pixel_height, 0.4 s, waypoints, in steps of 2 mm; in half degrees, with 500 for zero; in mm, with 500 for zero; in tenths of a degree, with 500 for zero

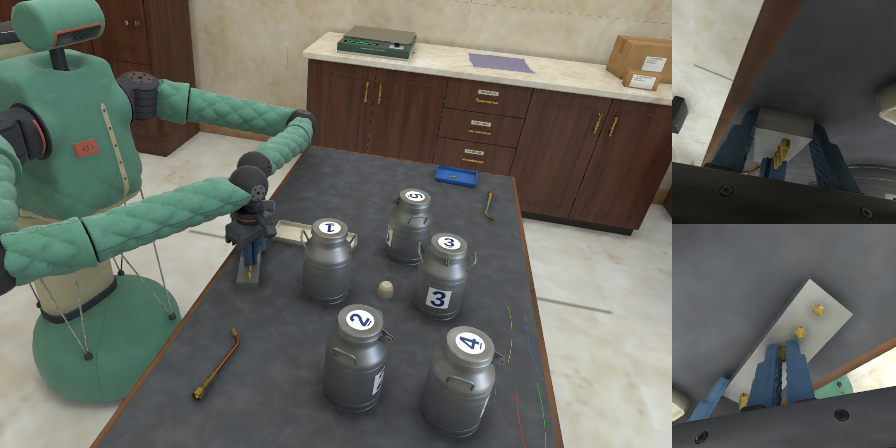R -159 728 956, 0 100 0, -59 0 -80, 7. L -168 744 1038, 4 79 -61, 100 0 7, 50. Base. Camera 1563, 4 54 84, 100 -7 0

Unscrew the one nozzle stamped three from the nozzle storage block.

R250260418500426500493 L251246409500500500490 B500500500
